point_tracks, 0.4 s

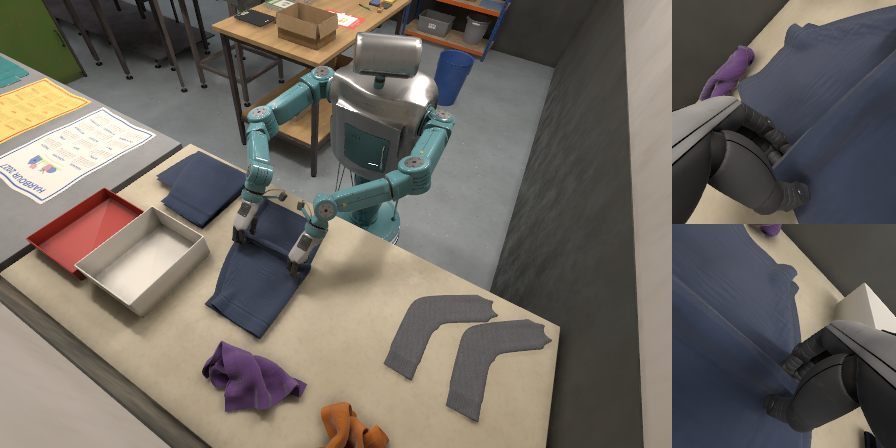R -289 43 1042, -8 63 77, -51 64 -57, 10, tips 16 37 122, 21 61 124, 4 64 124. L -114 133 986, -8 62 78, 51 -64 57, 29, tips 15 -25 125, 21 -69 126, 4 -68 125. Base. Camera 1684, 7 -61 -79
0: (242.6, 212.3, 0.949)
1: (250.9, 233.1, 1.051)
2: (244.8, 239.1, 1.033)
3: (0.016, 0.037, 0.122)
4: (0.021, 0.061, 0.124)
5: (0.004, 0.064, 0.124)
10: (298.3, 243.6, 0.893)
11: (303.1, 259.9, 1.000)
12: (294.1, 271.1, 0.972)
13: (0.015, -0.025, 0.125)
14: (0.021, -0.069, 0.126)
15: (0.004, -0.068, 0.125)
base: (0.000, 0.000, 0.000)

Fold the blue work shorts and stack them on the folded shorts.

0: (242.6, 213.8, 0.953)
1: (251.9, 233.0, 1.058)
2: (243.9, 241.0, 1.036)
3: (0.015, 0.029, 0.124)
4: (0.021, 0.064, 0.125)
5: (0.004, 0.063, 0.126)
10: (298.3, 244.8, 0.897)
11: (300.7, 264.0, 0.996)
12: (297.0, 268.6, 0.985)
13: (0.018, -0.058, 0.113)
14: (0.020, -0.048, 0.119)
15: (0.004, -0.057, 0.121)
